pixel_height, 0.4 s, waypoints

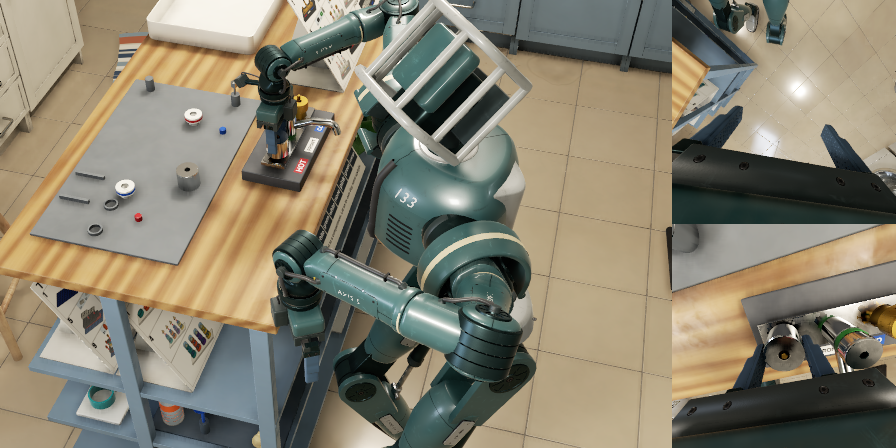R -131 1393 1642, 0 100 0, 30 0 96, 49. L -53 1228 945, 0 100 0, 25 0 -97, 110. Base. Camera 1485, 0 71 70, 100 0 0

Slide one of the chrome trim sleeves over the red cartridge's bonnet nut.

R276142085500500500493 L302344257 B500500500
